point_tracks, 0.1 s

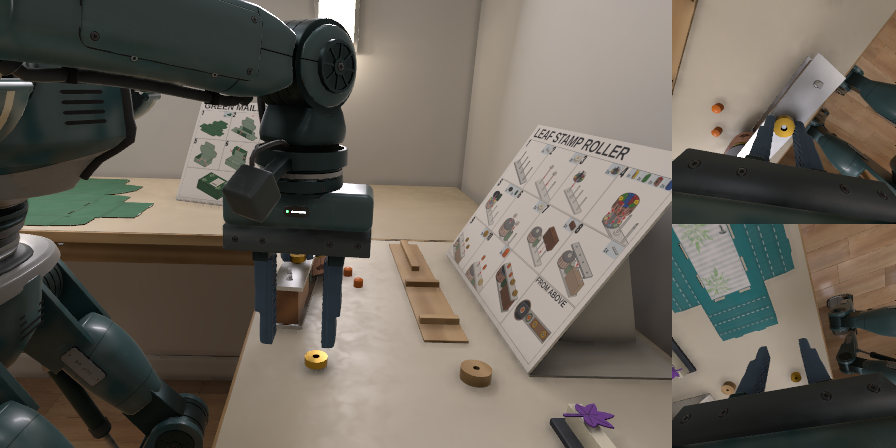R -31 87 404, -4 96 28, -100 -6 5, 40. L -58 41 729, -4 96 27, -94 6 -33, 25. Base. Camera 328, 3 -96 -28
0: (300.1, 186.0, 0.371)
1: (333.0, 329.3, 0.403)
2: (262.2, 324.5, 0.406)
10: (297.3, 171.6, 0.696)
11: (281.6, 251.6, 0.722)
12: (310.5, 249.2, 0.737)
base: (0.000, 0.000, 0.000)

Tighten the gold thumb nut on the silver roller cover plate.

0: (300.1, 185.9, 0.371)
1: (333.0, 329.2, 0.403)
2: (262.2, 324.4, 0.406)
10: (296.9, 171.6, 0.696)
11: (278.5, 252.6, 0.717)
12: (313.1, 248.2, 0.741)
